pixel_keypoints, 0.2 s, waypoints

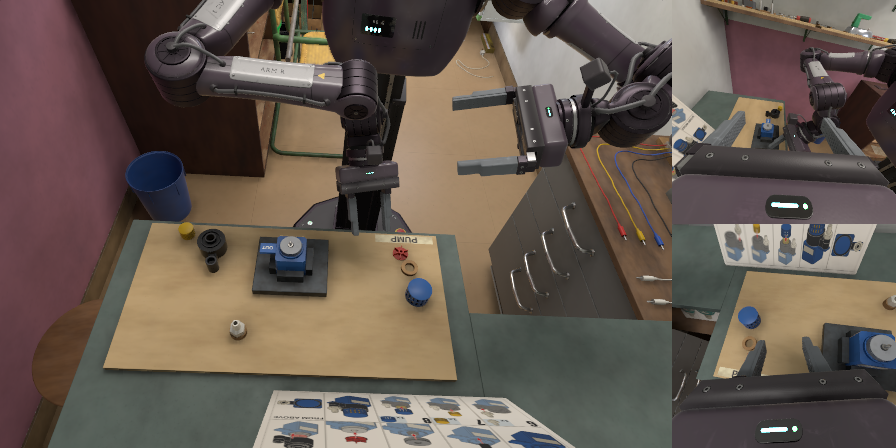R 67 5 804, 9 97 24, -98 14 -16, 52. L 180 -128 586, -97 5 25, 8 -86 50, 110. Base. Camera 783, 6 -58 -81

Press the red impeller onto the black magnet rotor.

R548415528571500527538510524 L718350499622315499629419499 B500500500
